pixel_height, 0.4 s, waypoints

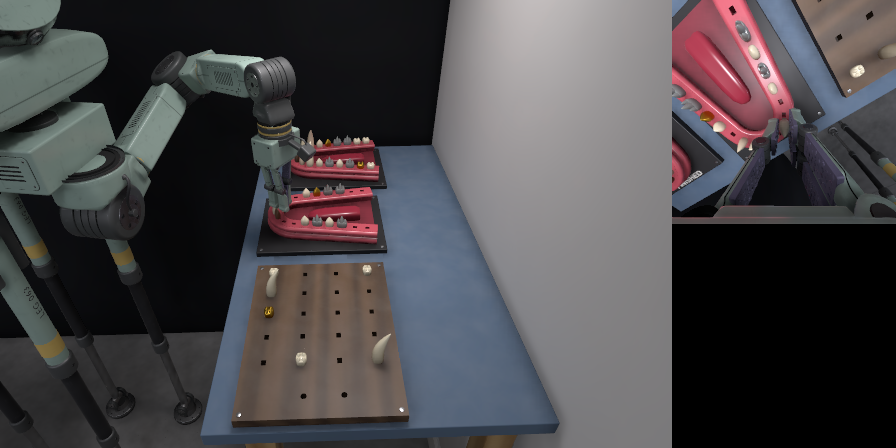R -117 496 761, 1 100 0, -55 0 -83, 12. Camera 584, -1 59 80, 100 1 0

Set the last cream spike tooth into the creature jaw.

R281201081500500500488
